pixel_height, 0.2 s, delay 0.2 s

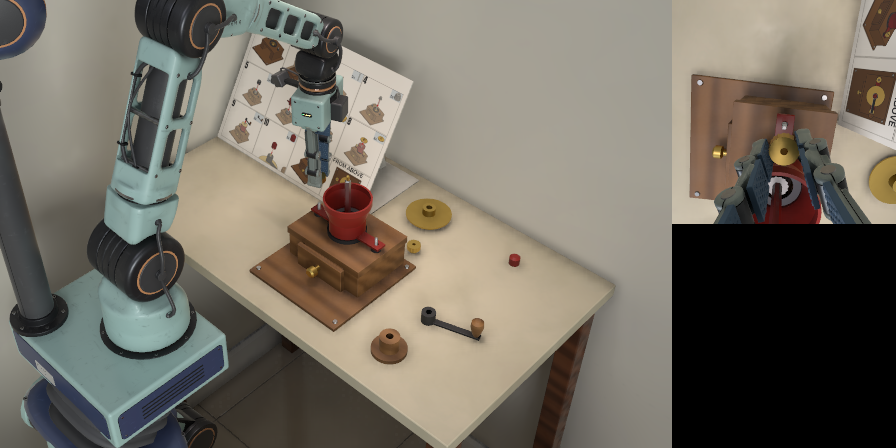R -28 1062 1366, 0 100 -1, 37 0 93, 25. Base. Camera 1240, 0 66 75, 100 0 0

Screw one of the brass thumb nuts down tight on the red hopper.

R318182149500500500475
